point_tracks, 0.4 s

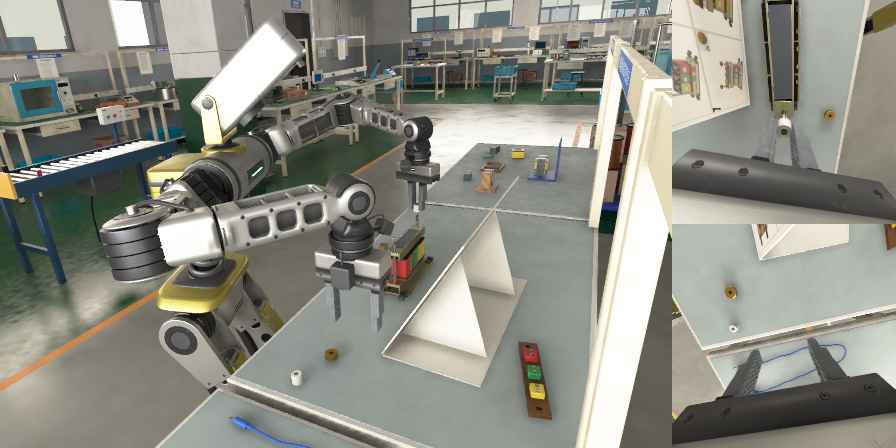R 32 153 744, 6 93 37, 88 13 -46, 64. L 225 -53 1256, 6 93 37, -73 -22 65, 19. Base. Camera 612, -6 -93 -37
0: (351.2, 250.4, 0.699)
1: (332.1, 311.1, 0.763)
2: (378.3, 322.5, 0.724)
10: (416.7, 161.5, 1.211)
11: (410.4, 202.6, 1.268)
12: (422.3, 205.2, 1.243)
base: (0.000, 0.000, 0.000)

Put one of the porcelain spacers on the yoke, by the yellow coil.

0: (351.1, 250.3, 0.699)
1: (332.0, 311.0, 0.763)
2: (378.3, 322.5, 0.724)
10: (416.1, 162.8, 1.212)
11: (411.8, 204.1, 1.266)
12: (420.7, 206.1, 1.247)
